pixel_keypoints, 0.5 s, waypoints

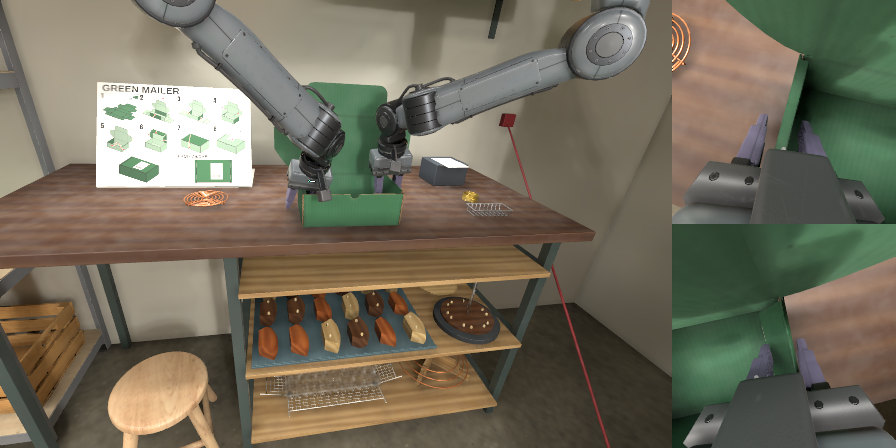R 132 -80 851, 0 75 66, 99 -10 11, 35. L -92 -53 815, -33 58 75, 94 10 33, 44. Base. Camera 336, 6 -90 -43

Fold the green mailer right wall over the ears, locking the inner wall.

R557413475546462504561459497 L477423501475473503450469502
